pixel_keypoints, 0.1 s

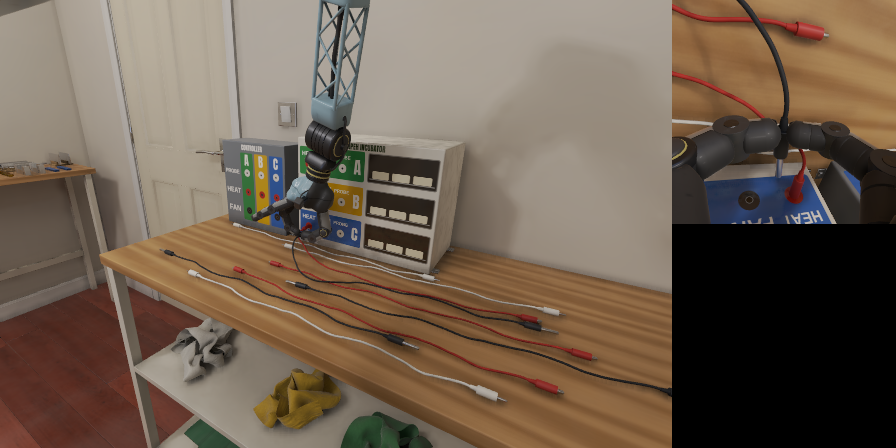R -99 33 904, -29 84 46, -89 -41 19, 3, tips 0 -15 157, 30 126 156, 0 12 159, -30 126 156. Camera 1222, 3 -94 -33

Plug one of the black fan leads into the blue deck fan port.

R480465512472521519468517519t500519487i500500500m500468477r500500500
